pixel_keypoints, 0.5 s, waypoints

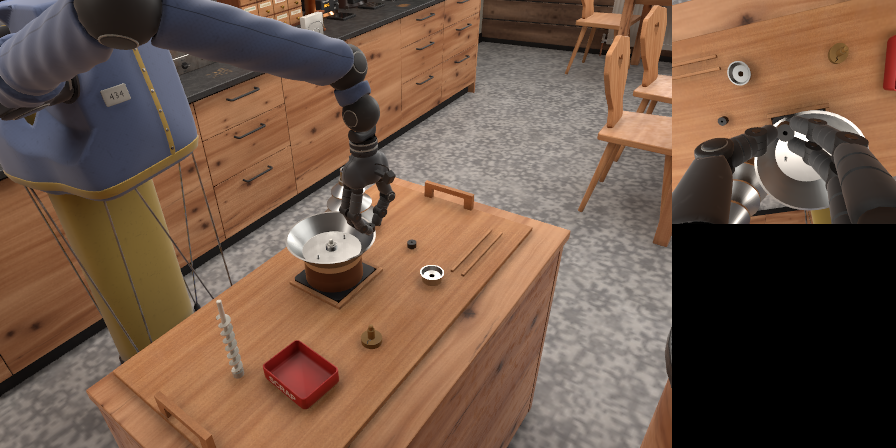R 78 -6 1196, 10 83 54, -81 39 -44, 13, tips 0 -20 176, 15 17 178, -15 16 178. Base. Camera 863, -8 -83 -55

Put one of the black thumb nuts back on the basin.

R503416562510478558504484561t500508497i500493498m500494498 B500500500
